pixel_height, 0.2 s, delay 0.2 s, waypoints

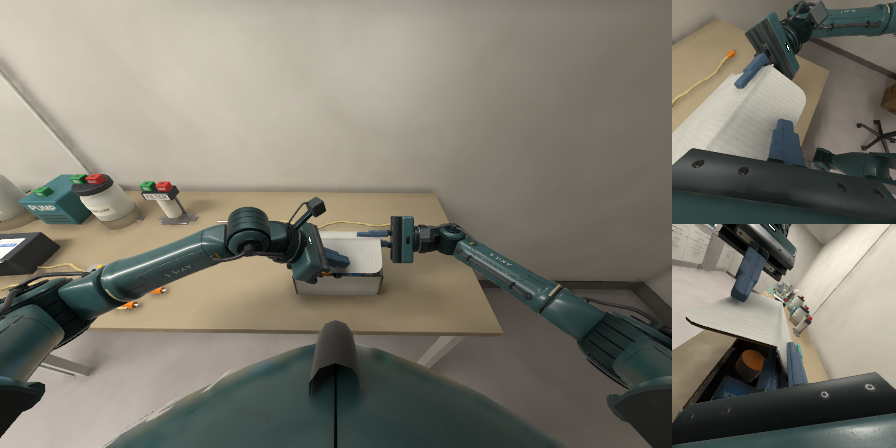R 64 417 369, -100 7 7, -1 -76 65, 10. L 14 392 281, 72 67 21, 27 1 -96, 0. Base. Head 0 45. Camera 588, 0 70 71, 100 0 0

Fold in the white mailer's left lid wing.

R360236174499501501497 L343263177502487492500 B500500500 E500500
